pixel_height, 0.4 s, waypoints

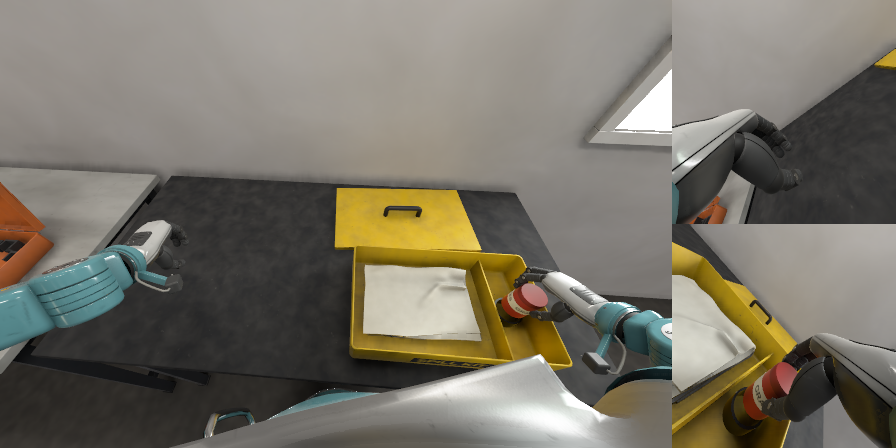R 430 523 216, -4 97 24, -16 -25 95, 48, tips 15 15 125, 21 77 125, 4 78 125. L -336 442 287, -6 96 29, 19 29 -94, 31, tips 15 -24 124, 21 -70 125, 4 -70 125. Base. Head -11 50. Camera 635, 0 77 64, 100 0 0

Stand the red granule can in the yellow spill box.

R525299102500501500486t503536490i499477494m501487497 L179251194500500500501t500500500i500501499m500500500 B500500500 E501500
